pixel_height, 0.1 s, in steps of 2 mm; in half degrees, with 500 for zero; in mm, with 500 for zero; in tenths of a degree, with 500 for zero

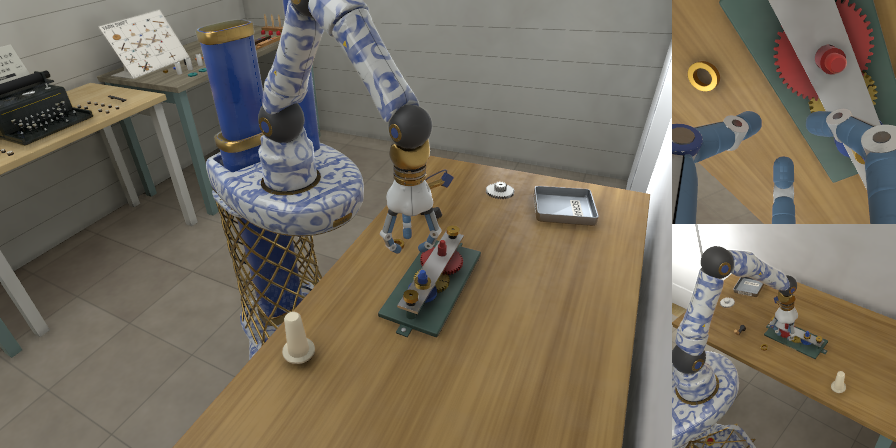R 100 583 764, 0 100 1, -2 1 -100, 41, tips 0 -29 146, 24 14 146, -24 14 146. Base. Camera 1504, -5 57 82, 100 8 0

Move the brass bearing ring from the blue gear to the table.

R415248469499530500501t500500500i500500500m500500500 B500500500
